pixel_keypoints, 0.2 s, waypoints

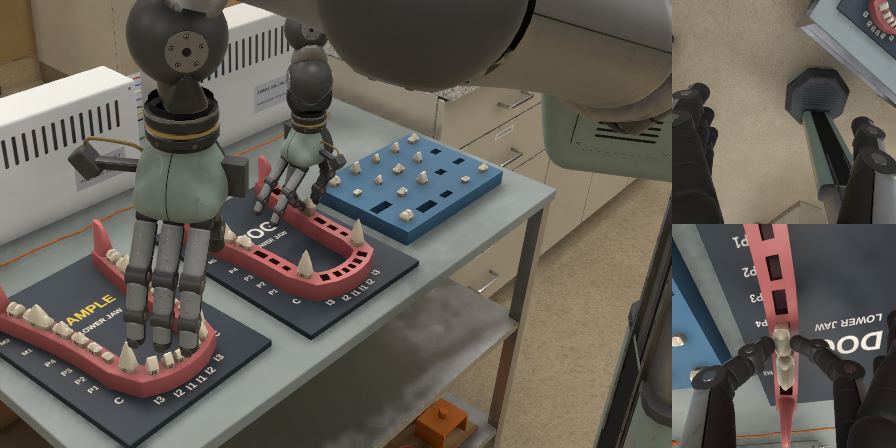R -51 -43 1567, -4 83 56, -74 35 -57, 12, tips 0 -17 145, 23 93 137, 0 13 147, -23 93 137. L -131 52 795, -5 84 54, 18 -52 83, 126, tips 0 76 145, 23 -74 147, 0 -74 147, -23 -74 147. Base. Camera 882, 5 -84 -54

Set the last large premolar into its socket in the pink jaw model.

R471379503474466500465471505t500503499i500500500m500497498r500501500 L350410500 B500500500
